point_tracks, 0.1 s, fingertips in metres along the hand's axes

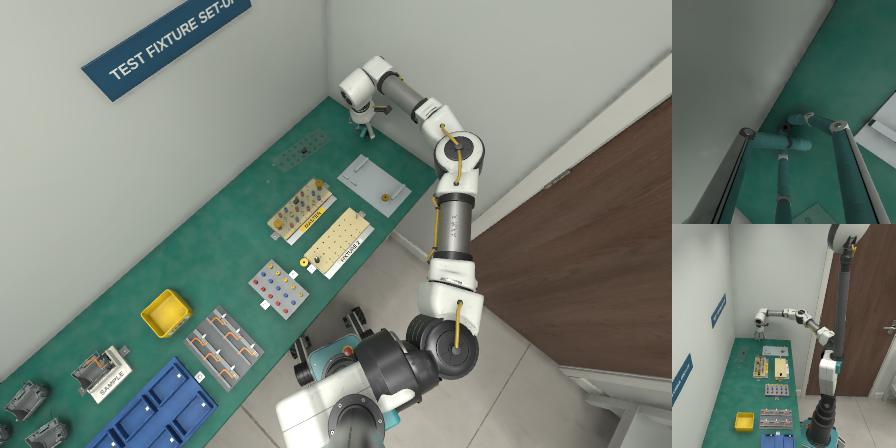R 121 -349 1111, 23 8 97, -60 80 7, 30, tips 0 37 173, 12 6 200, -12 5 200. Base. Camera 935, 0 -36 -93
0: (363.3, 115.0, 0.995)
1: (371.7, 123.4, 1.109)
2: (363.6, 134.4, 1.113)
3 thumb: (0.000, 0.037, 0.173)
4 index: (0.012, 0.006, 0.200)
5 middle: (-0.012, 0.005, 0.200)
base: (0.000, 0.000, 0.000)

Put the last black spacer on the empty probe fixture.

0: (363.3, 115.0, 0.995)
1: (370.5, 125.1, 1.110)
2: (364.8, 132.8, 1.112)
4 index: (0.003, 0.006, 0.198)
5 middle: (-0.003, 0.006, 0.198)
